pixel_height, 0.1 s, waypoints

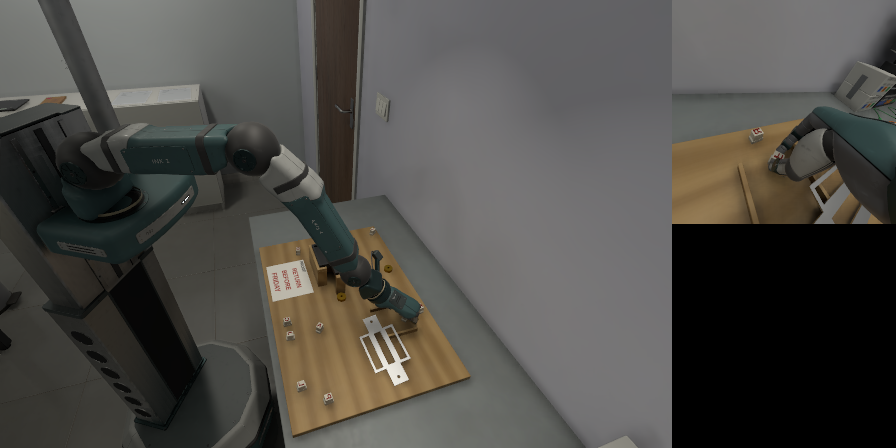R 196 734 552, 21 93 31, 84 -1 -54, 2, tips 15 34 125, 16 59 126, 7 43 72. Base. Camera 773, 0 61 79, 100 -1 0

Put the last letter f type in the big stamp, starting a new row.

R405314038461450515498t500503499i500497499m500500500 B500500501
